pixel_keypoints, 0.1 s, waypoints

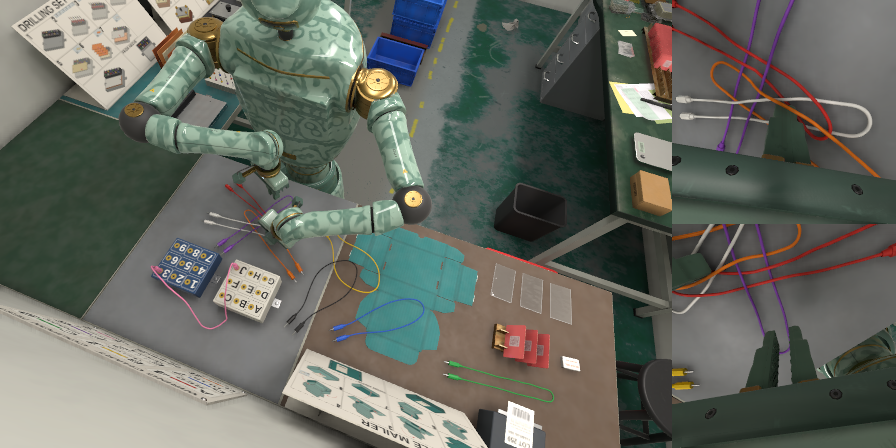R -191 -95 946, -6 45 89, -68 -68 29, 13. L -200 24 937, -45 9 89, 67 70 27, 0. Base. Camera 875, 6 -45 -89

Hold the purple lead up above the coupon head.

R430437545439474541432464539 L445505501436513501431507501 B500500500
